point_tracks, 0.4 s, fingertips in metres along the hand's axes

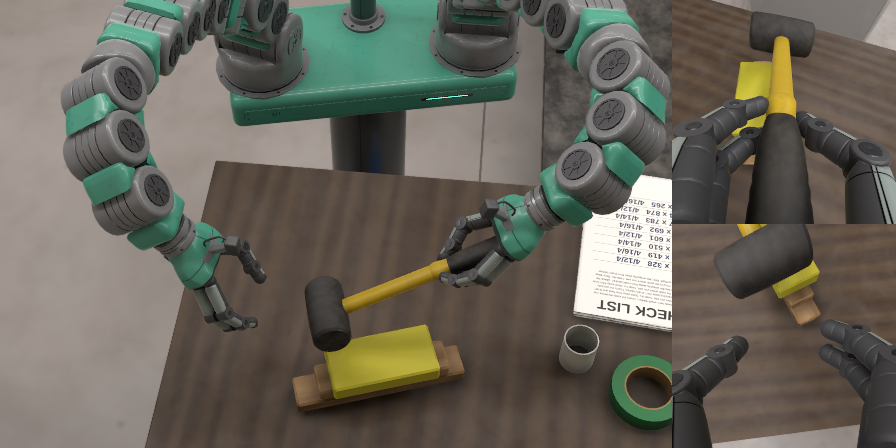R -122 105 1533, 59 57 58, -22 80 -56, 60, tips 0 -39 145, 12 38 146, -12 38 146. L 161 58 1525, -74 49 46, -18 -80 57, 11, tips 0 15 144, 12 -20 147, -12 -7 143. Camera 1499, -4 -58 -82
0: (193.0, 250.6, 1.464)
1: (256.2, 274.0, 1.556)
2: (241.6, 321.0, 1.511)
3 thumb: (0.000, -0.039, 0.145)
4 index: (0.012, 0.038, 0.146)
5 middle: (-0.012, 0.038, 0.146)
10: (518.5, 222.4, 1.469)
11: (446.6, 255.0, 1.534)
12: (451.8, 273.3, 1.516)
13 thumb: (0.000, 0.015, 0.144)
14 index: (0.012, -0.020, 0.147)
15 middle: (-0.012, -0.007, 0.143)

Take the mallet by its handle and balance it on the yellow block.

0: (192.7, 250.6, 1.464)
1: (256.0, 273.7, 1.556)
2: (241.3, 321.0, 1.511)
10: (532.8, 249.3, 1.449)
11: (458.7, 285.2, 1.506)
12: (462.7, 297.3, 1.494)
13 thumb: (0.000, -0.009, 0.132)
14 index: (0.012, 0.009, 0.134)
15 middle: (-0.012, 0.002, 0.138)
